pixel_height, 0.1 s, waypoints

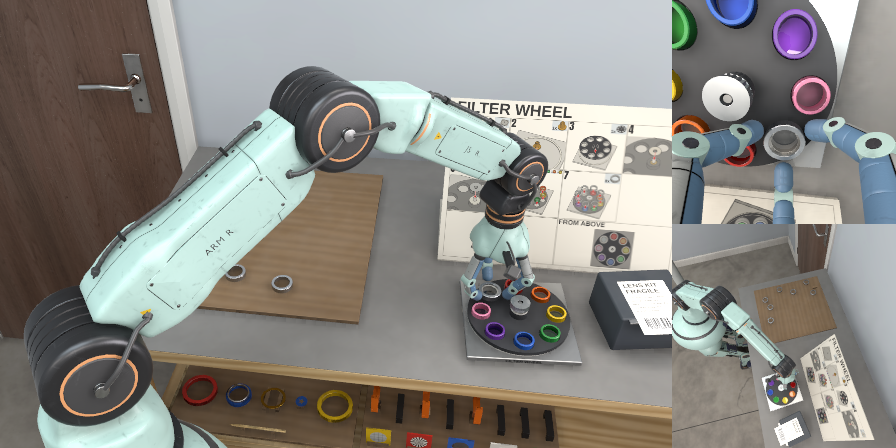R 249 789 797, -1 100 0, -87 0 50, 42, tips 0 -29 146, 26 15 146, -25 14 146. Base. Camera 829, -1 63 78, 100 2 0

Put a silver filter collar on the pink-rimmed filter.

R486274066500500500501t500499500i500500500m500501500 B499500500
